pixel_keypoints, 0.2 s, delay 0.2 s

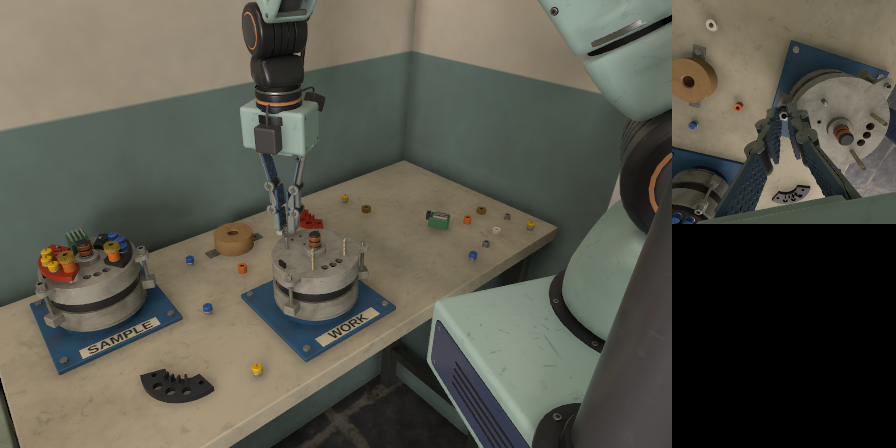R -78 -9 767, 0 86 51, 94 17 -28, 10. Base. Camera 513, 0 -86 -52

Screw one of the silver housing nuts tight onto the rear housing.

R444383499448485505451495494 B500500500
